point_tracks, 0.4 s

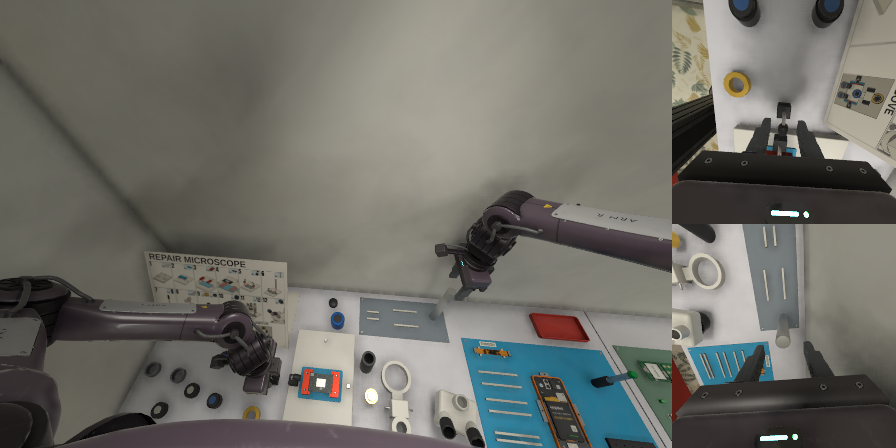R 334 169 672, 0 67 74, 9 -74 67, 55. L -179 403 655, 0 67 74, 5 -74 67, 37. Base. Head 5 48. Camera 837, 0 -67 -74
0: (474.2, 260.0, 0.583)
1: (459.3, 297.1, 0.647)
2: (452.7, 272.3, 0.697)
10: (257.9, 361.9, 0.566)
11: (270.7, 361.1, 0.674)
12: (265.6, 385.6, 0.636)
base: (0.000, 0.000, 0.000)
head: (0.088, 0.831)

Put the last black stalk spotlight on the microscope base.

0: (474.2, 260.1, 0.583)
1: (459.3, 297.2, 0.647)
2: (452.7, 272.4, 0.697)
10: (259.1, 363.2, 0.574)
11: (271.9, 360.4, 0.685)
12: (266.3, 388.5, 0.641)
